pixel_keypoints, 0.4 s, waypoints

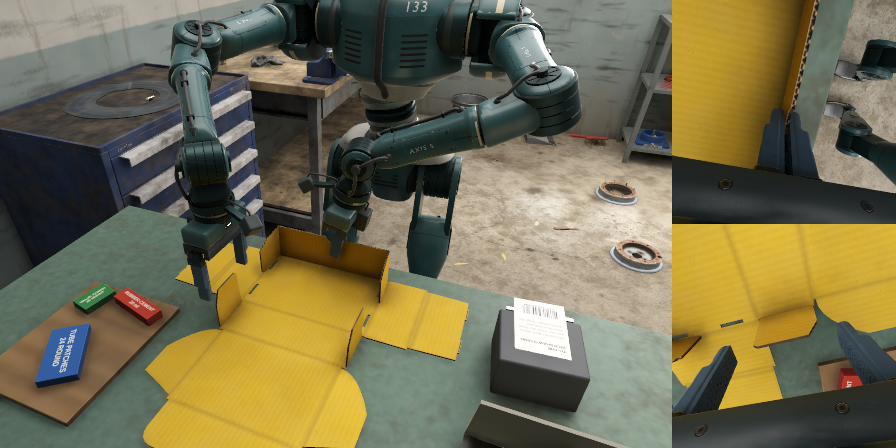R -191 86 789, 0 84 54, -40 50 -77, 94. L 1 51 914, -19 78 60, 39 -50 77, 3. Base. Camera 592, 0 -84 -55

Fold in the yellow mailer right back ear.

R380521536407576532370636535 L512470506502538503498545509 B500500500
